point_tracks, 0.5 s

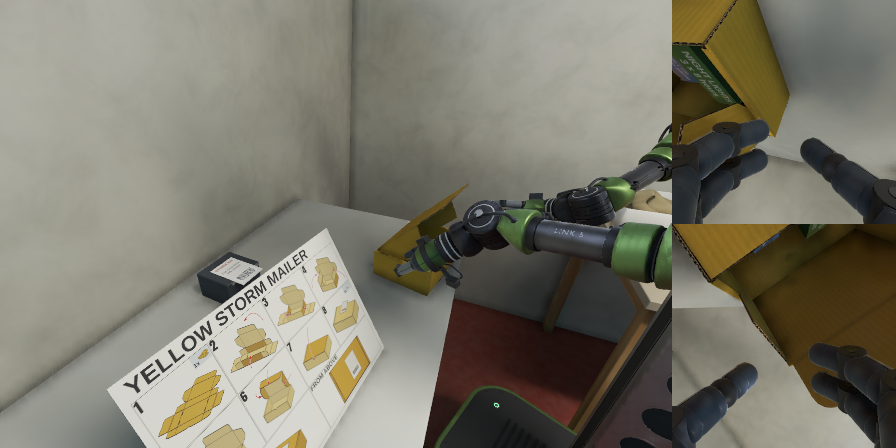R 436 -40 909, -86 -3 52, -51 -9 -85, 36, tips 0 -27 146, 12 25 147, -12 26 147. L 172 95 775, -27 26 93, -80 48 -37, 22, tips 0 20 146, 12 -19 147, -12 -18 146. Base. Camera 582, 0 -88 -48
0: (536.0, 209.4, 0.847)
1: (487.6, 210.4, 0.933)
2: (485.5, 208.0, 0.885)
3: (0.000, -0.027, 0.146)
4: (0.012, 0.025, 0.147)
5: (-0.012, 0.026, 0.147)
10: (432.3, 253.3, 0.663)
11: (399.0, 266.3, 0.767)
12: (411.3, 257.3, 0.782)
13: (0.000, 0.020, 0.146)
14: (0.012, -0.019, 0.147)
15: (-0.012, -0.018, 0.146)
base: (0.000, 0.000, 0.000)

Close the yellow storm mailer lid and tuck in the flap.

0: (547.2, 200.5, 0.789)
1: (495.0, 204.2, 0.878)
2: (493.2, 192.7, 0.836)
4: (0.012, 0.026, 0.147)
5: (-0.012, 0.025, 0.147)
10: (375.5, 230.9, 0.714)
11: (368.4, 257.1, 0.813)
12: (380.3, 247.0, 0.824)
